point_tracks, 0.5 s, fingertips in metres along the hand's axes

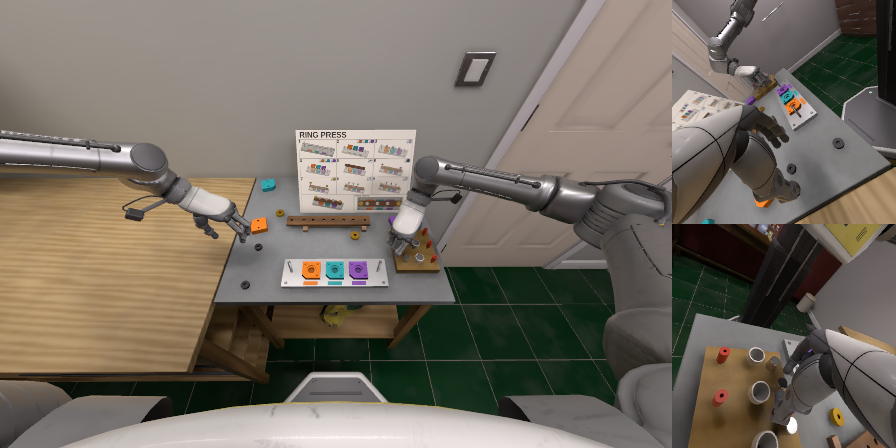R 199 72 679, 0 65 76, -57 62 -53, 15, tips 16 29 123, 18 73 124, 7 47 80, -11 44 71. L -291 32 605, 0 64 77, -100 0 0, 61, tips 12 -12 134, 26 -90 135, 7 -89 135, -11 -44 71. Base. Head 0 50. Camera 607, 0 -64 -77
0: (411.2, 220.7, 0.587)
1: (403.1, 242.7, 0.688)
2: (398.3, 250.6, 0.670)
3 thumb: (0.016, 0.029, 0.123)
4 index: (0.018, 0.073, 0.124)
5 middle: (0.007, 0.047, 0.080)
6 ring: (-0.011, 0.044, 0.071)
10: (208.0, 203.5, 0.513)
11: (212.3, 235.0, 0.605)
12: (242.4, 234.9, 0.605)
13 thumb: (0.012, -0.012, 0.134)
14 index: (0.026, -0.090, 0.135)
15 middle: (0.007, -0.089, 0.135)
16 ring: (-0.011, -0.044, 0.071)
base: (0.000, 0.000, 0.000)
head: (-0.001, 0.869)

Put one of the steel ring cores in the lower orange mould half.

0: (410.2, 222.1, 0.591)
1: (401.7, 244.9, 0.689)
2: (398.6, 250.0, 0.677)
3 thumb: (0.018, 0.038, 0.123)
4 index: (0.018, 0.064, 0.124)
6 ring: (-0.011, 0.043, 0.071)
10: (208.0, 203.5, 0.513)
11: (212.3, 235.0, 0.605)
12: (242.5, 234.9, 0.605)
15 middle: (0.007, -0.090, 0.135)
